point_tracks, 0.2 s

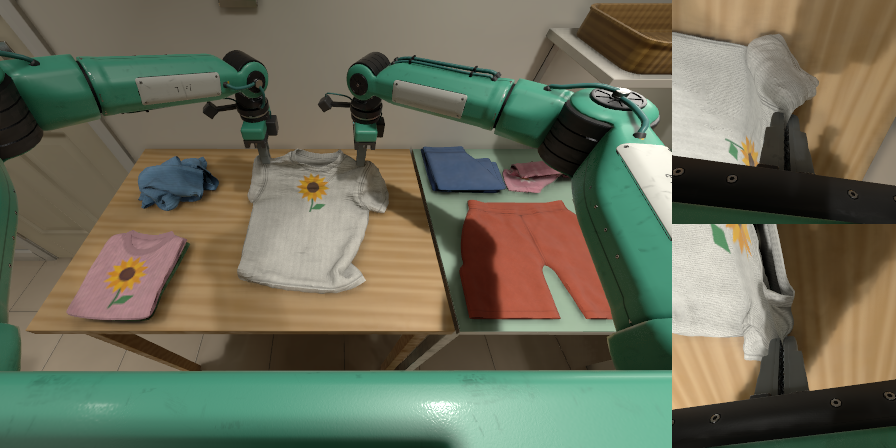R 64 -167 708, -1 60 80, 0 -80 60, 2. L -182 -172 710, -1 60 80, 0 -80 60, 2. Base. Head 0 53. Camera 591, 0 -60 -80
0: (364.1, 116.3, 0.612)
1: (359.8, 161.5, 0.701)
2: (359.4, 155.8, 0.715)
10: (254.2, 114.4, 0.614)
11: (265.6, 153.9, 0.717)
12: (264.3, 159.6, 0.703)
base: (0.000, 0.000, 0.000)
head: (-0.001, 0.921)

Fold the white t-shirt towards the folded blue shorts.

0: (362.4, 120.0, 0.644)
1: (358.9, 162.6, 0.734)
2: (358.5, 157.5, 0.746)
10: (258.0, 118.6, 0.645)
11: (268.3, 156.0, 0.747)
12: (267.2, 160.9, 0.735)
head: (-0.003, 0.921)
